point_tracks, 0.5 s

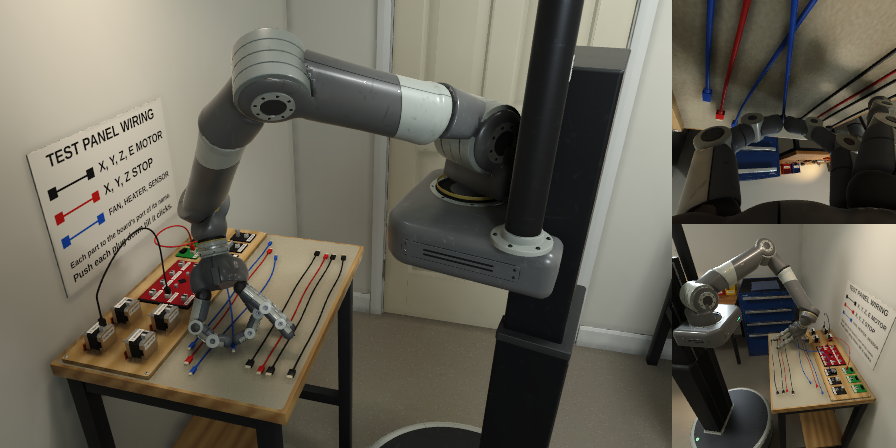R -199 232 1031, 22 97 -4, 97 -21 14, 0, tips 0 -13 159, 30 113 167, 0 10 160, -30 107 170. Base. Camera 694, -1 -89 -45
0: (219.6, 281.9, 1.036)
1: (227.5, 343.8, 1.030)
2: (237.7, 341.3, 1.032)
3: (0.000, -0.013, 0.159)
4: (0.030, 0.113, 0.167)
5: (0.000, 0.010, 0.160)
6: (-0.030, 0.107, 0.170)
base: (0.000, 0.000, 0.000)

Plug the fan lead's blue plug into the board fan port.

0: (218.9, 276.9, 1.030)
1: (226.8, 339.1, 1.024)
2: (237.1, 336.6, 1.026)
3: (0.000, -0.007, 0.155)
4: (0.030, 0.100, 0.174)
5: (0.000, 0.001, 0.155)
6: (-0.030, 0.095, 0.176)
